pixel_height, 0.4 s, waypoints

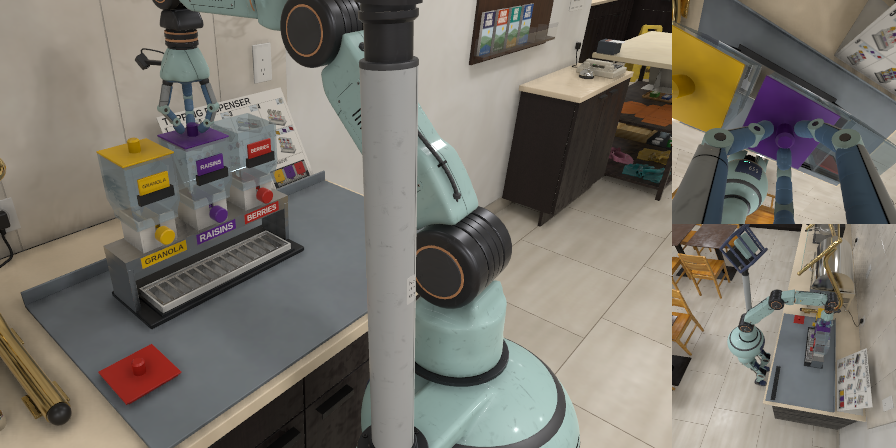R -284 348 1029, -2 100 0, 71 1 70, 29, tips 0 -22 146, 19 11 146, -20 12 146. Base. Camera 698, 1 49 87, 100 -1 0

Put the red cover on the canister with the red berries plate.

R181082436500500500514t500493500i507504500m494503500
